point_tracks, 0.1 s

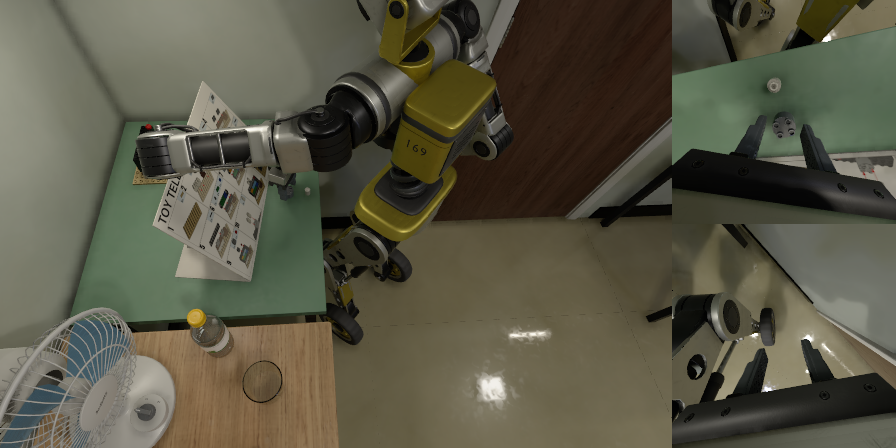R 239 -183 1399, -4 51 86, 48 -75 46, 48. L -137 -101 1088, -4 51 86, -35 80 -49, 48. Base. Camera 1677, 4 -51 -86
0: (406.8, 151.1, 1.296)
1: (396.5, 179.5, 1.383)
2: (403.9, 166.9, 1.415)
10: (283.8, 160.2, 0.984)
11: (282.0, 196.8, 1.071)
12: (291.7, 178.8, 1.104)
base: (0.000, 0.000, 0.000)

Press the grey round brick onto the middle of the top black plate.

10: (284.1, 162.3, 0.991)
11: (282.2, 198.4, 1.078)
12: (291.8, 180.5, 1.111)
